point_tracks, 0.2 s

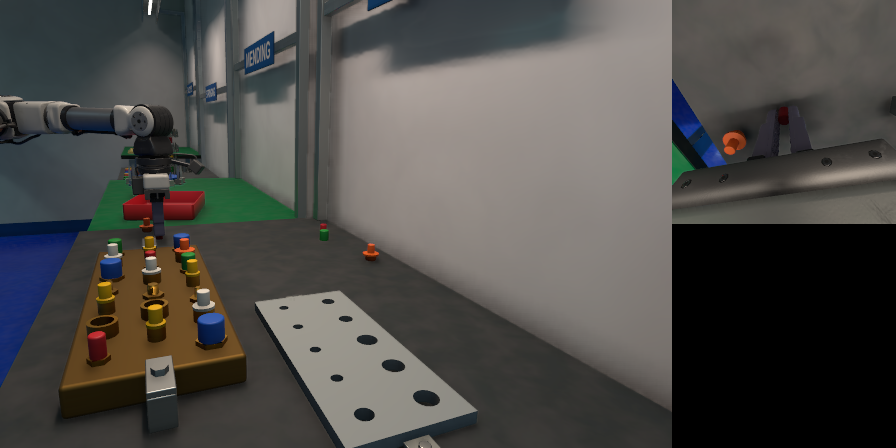R -377 11 934, -2 97 23, 40 22 -89, 13. Base. Camera 256, 3 -97 -23
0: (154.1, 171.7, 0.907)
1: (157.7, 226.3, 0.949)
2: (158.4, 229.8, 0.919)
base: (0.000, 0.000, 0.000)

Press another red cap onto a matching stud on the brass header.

0: (153.9, 169.2, 0.906)
1: (157.7, 224.6, 0.942)
2: (158.1, 226.7, 0.924)
